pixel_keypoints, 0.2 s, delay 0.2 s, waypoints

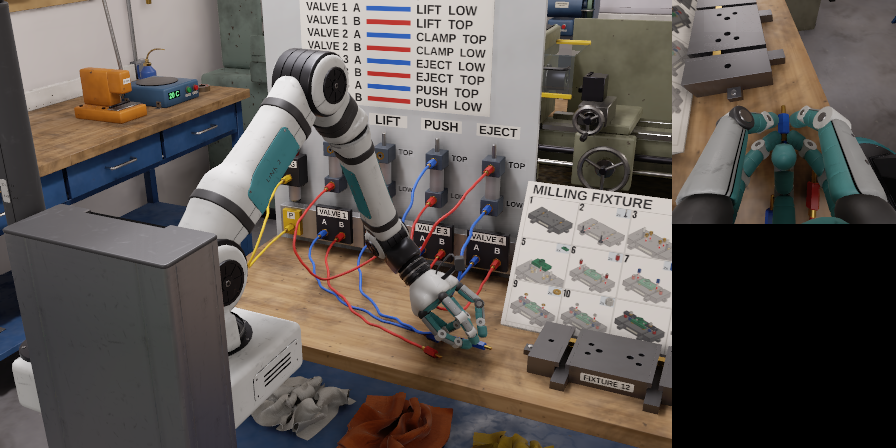R 253 217 1459, 61 76 -22, -76 64 13, 21, tips 0 -24 147, 23 -8 146, 7 9 145, 12 -17 93, -10 -3 145. Base. Camera 799, -3 -93 -38

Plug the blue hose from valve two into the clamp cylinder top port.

R587565496633632497622645495t500500500i500500500m491493493r500500501l510506493 B500500500
